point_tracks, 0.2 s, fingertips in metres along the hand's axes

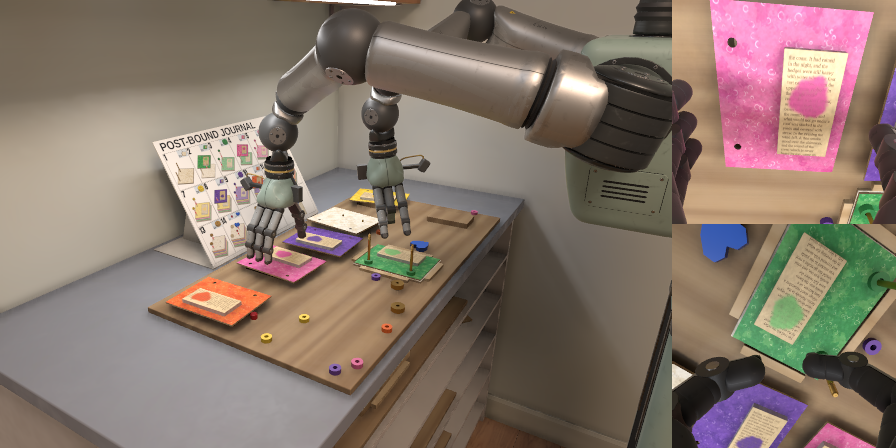R 115 -9 1133, 11 93 36, 6 36 -93, 23, tips 0 -21 129, 23 101 130, 0 20 130, -23 102 129. L -115 38 1086, -2 93 37, 55 -30 78, 123, tips 0 71 145, 23 -69 147, 0 -69 147, -23 -69 147. Base. Camera 1373, 1 -93 -37
0: (383.2, 166.2, 1.090)
1: (385.8, 215.4, 1.153)
2: (388.9, 222.3, 1.113)
3 thumb: (0.000, -0.021, 0.129)
4 index: (0.023, 0.101, 0.130)
5 middle: (0.000, 0.020, 0.130)
6 ring: (-0.023, 0.102, 0.129)
10: (278.9, 186.9, 1.041)
11: (300.8, 230.6, 1.141)
12: (257.6, 253.0, 1.030)
13 thumb: (0.000, 0.071, 0.145)
14 index: (0.023, -0.069, 0.147)
15 middle: (0.000, -0.069, 0.147)
16 ring: (-0.023, -0.069, 0.147)
base: (0.000, 0.000, 0.000)

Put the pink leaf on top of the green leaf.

0: (399.7, 165.0, 1.128)
1: (399.9, 212.6, 1.193)
2: (405.0, 219.1, 1.153)
3 thumb: (0.000, -0.022, 0.129)
4 index: (0.023, 0.102, 0.129)
5 middle: (0.000, 0.020, 0.131)
6 ring: (-0.023, 0.102, 0.130)
10: (279.2, 186.6, 1.041)
11: (301.0, 230.4, 1.141)
12: (258.0, 252.6, 1.030)
